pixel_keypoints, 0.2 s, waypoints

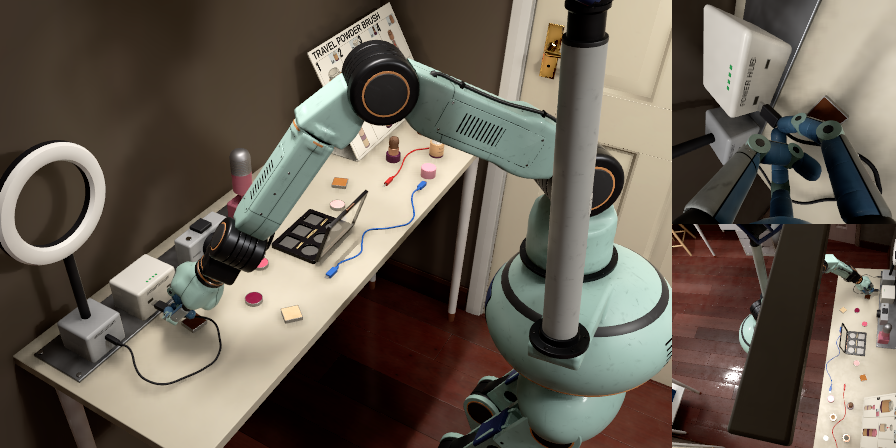R -304 161 1298, -58 50 64, 62 78 -6, 13, tips 0 28 102, 7 -3 141, -7 -3 141. Base. Camera 1084, 0 -80 -60

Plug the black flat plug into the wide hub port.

R366584500331615500342640500t500500500i484498490m517498490 B500500500
